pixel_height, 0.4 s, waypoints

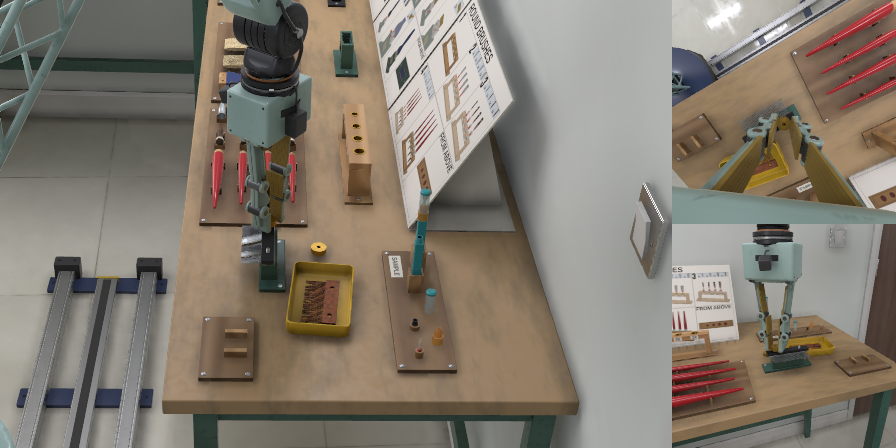R -60 1048 1533, 0 100 0, 55 0 83, 25. Base. Camera 1136, 3 57 82, 100 -5 0

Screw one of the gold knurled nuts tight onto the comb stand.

R267211088500577500489 B500500500
